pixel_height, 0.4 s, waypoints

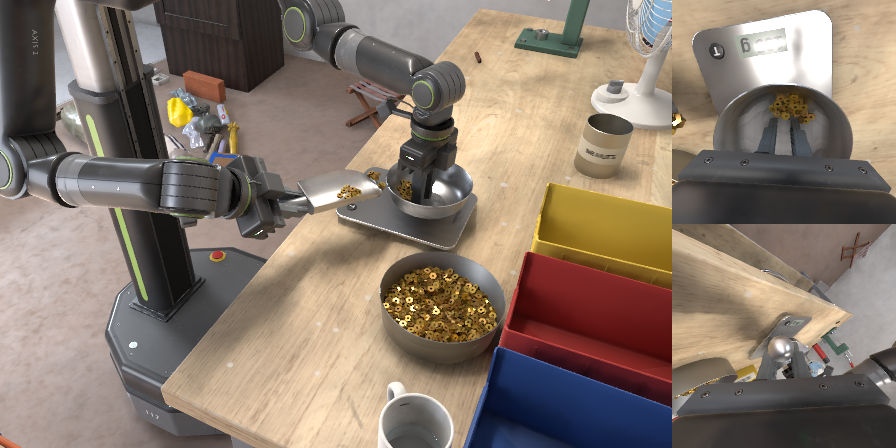R -61 541 696, 58 57 58, -34 -48 81, 17. L 154 606 807, -1 100 1, 64 0 77, 18. Camera 644, 0 64 77, 100 0 0

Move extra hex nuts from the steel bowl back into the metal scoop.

R295202103500500500483 L416191038
